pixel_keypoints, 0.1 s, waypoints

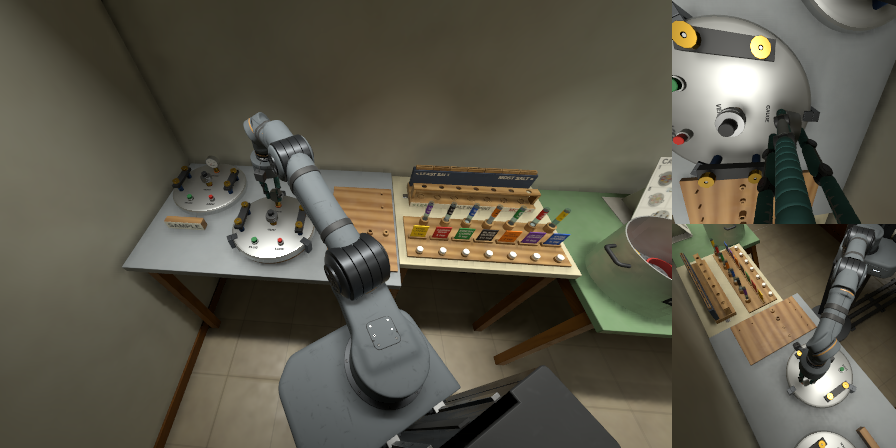R -236 -115 1011, -5 55 83, -71 -61 36, 36. Base. Head -28 51. Camera 836, 0 -63 -78

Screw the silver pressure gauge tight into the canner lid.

R433421500442460502435450498 B500500500 E502500
